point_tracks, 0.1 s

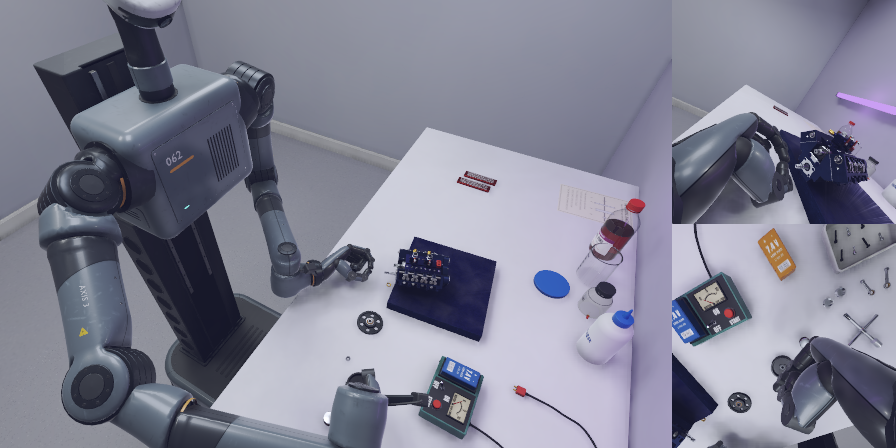R 56 288 742, 7 -35 94, -5 94 35, 0, tips 24 43 81, 23 47 124, 6 44 75, -13 40 67. L 93 116 991, 93 38 4, -29 76 -58, 0, tips 17 -38 107, 24 -49 108, 6 -44 68, -13 -41 60. Camera 832, 0 -71 -71
0: (364.5, 427.5, 0.630)
1: (364.9, 370.4, 0.738)
2: (364.1, 378.8, 0.745)
3: (0.024, 0.043, 0.081)
4: (0.023, 0.047, 0.124)
5: (0.006, 0.044, 0.075)
6: (-0.013, 0.040, 0.067)
10: (327.8, 251.0, 0.986)
11: (370.7, 272.0, 0.985)
12: (372.5, 265.5, 0.996)
13: (0.017, -0.038, 0.107)
14: (0.024, -0.049, 0.108)
15: (0.006, -0.044, 0.068)
16: (-0.013, -0.041, 0.060)

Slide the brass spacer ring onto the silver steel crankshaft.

0: (364.6, 427.6, 0.630)
1: (365.0, 370.5, 0.738)
2: (364.2, 378.9, 0.745)
3: (0.025, 0.045, 0.081)
10: (328.0, 250.9, 0.985)
11: (370.6, 272.5, 0.985)
12: (372.5, 265.8, 0.997)
13: (0.017, -0.036, 0.107)
14: (0.024, -0.052, 0.108)
15: (0.006, -0.044, 0.070)
16: (-0.013, -0.041, 0.062)
